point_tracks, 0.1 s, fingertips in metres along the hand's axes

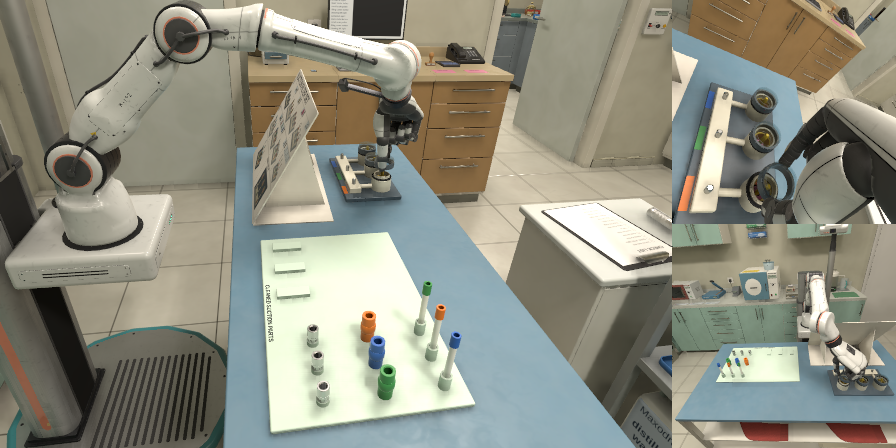R 128 -169 1138, -5 86 51, 27 -48 84, 27, tips 21 33 176, 22 99 178, 9 64 89, -14 60 80, -31 59 73. Base. Camera 541, 4 -85 -52
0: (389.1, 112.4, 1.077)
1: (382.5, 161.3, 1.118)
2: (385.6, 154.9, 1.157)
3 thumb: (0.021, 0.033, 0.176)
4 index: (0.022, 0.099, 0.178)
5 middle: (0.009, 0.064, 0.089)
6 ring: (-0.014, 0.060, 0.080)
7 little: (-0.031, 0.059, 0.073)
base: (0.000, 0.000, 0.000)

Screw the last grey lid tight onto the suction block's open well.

0: (388.7, 114.0, 1.079)
1: (382.7, 161.6, 1.127)
2: (384.8, 157.3, 1.153)
3 thumb: (0.022, 0.048, 0.173)
4 index: (0.023, 0.086, 0.175)
5 middle: (0.009, 0.063, 0.089)
6 ring: (-0.014, 0.060, 0.079)
7 little: (-0.030, 0.058, 0.073)
